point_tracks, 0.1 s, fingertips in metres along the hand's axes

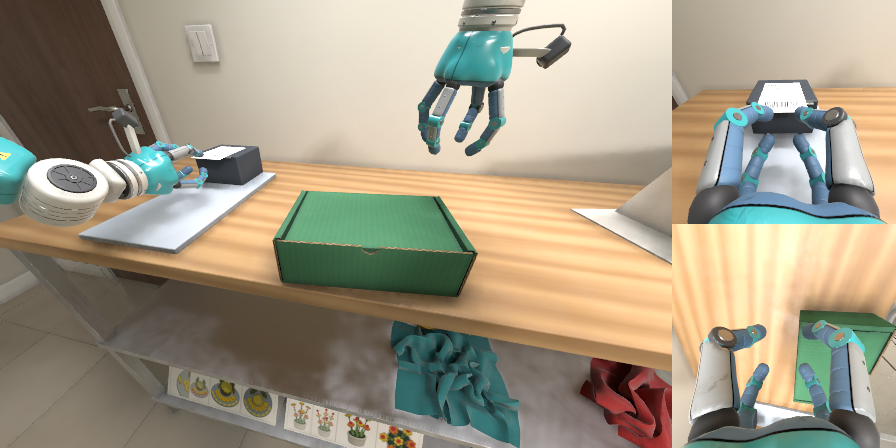R 172 -127 340, 0 76 65, -78 41 -48, 55, tips 0 -34 123, 35 0 123, 0 34 123, -35 0 123. L -308 -132 481, 21 -43 88, 72 -54 -44, 36, tips 0 25 123, 25 0 123, 0 -24 123, -24 0 123. Base. Head 12 32. Camera 232, 0 -85 -53
0: (480.8, 36.3, 0.263)
1: (460.5, 133.7, 0.358)
2: (433.8, 145.1, 0.322)
3 thumb: (0.000, -0.034, 0.123)
4 index: (0.035, 0.000, 0.123)
5 middle: (0.000, 0.034, 0.123)
6 ring: (-0.035, 0.000, 0.123)
10: (135.8, 175.1, 0.375)
11: (197.0, 152.5, 0.468)
12: (185.7, 169.7, 0.493)
13 thumb: (0.000, 0.025, 0.123)
14 index: (0.025, 0.000, 0.123)
15 middle: (0.000, -0.024, 0.123)
16 ring: (-0.024, 0.000, 0.123)
base: (0.000, 0.000, 0.000)
head: (0.208, 0.554)

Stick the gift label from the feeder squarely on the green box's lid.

0: (479.9, 35.7, 0.262)
1: (460.4, 133.5, 0.357)
2: (433.7, 145.1, 0.322)
10: (135.2, 175.1, 0.374)
11: (196.6, 152.4, 0.467)
12: (185.3, 169.8, 0.492)
13 thumb: (0.000, 0.024, 0.123)
14 index: (0.024, 0.000, 0.123)
15 middle: (0.000, -0.025, 0.123)
16 ring: (-0.025, 0.000, 0.123)
